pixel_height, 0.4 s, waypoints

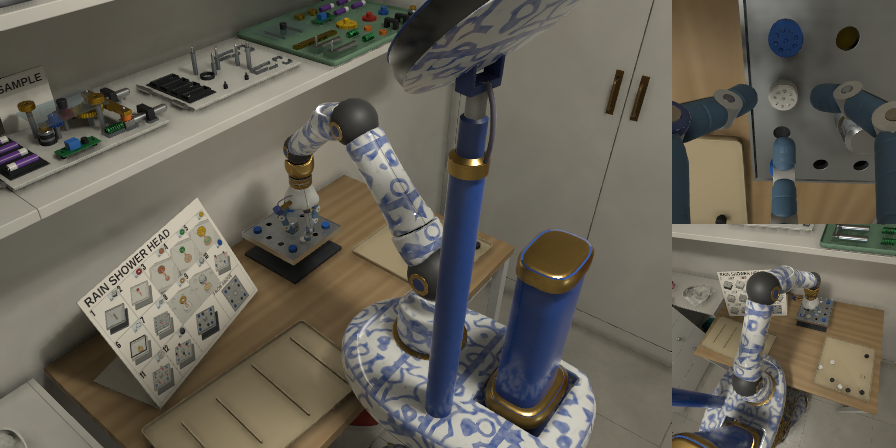R -106 991 1339, 0 100 0, -38 0 93, 42, tips 0 -29 146, 25 14 147, -25 15 147. Base. Camera 1118, -1 59 81, 100 2 0

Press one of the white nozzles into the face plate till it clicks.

R303230125500500500489t500505500i495497500m504497500 B500500500
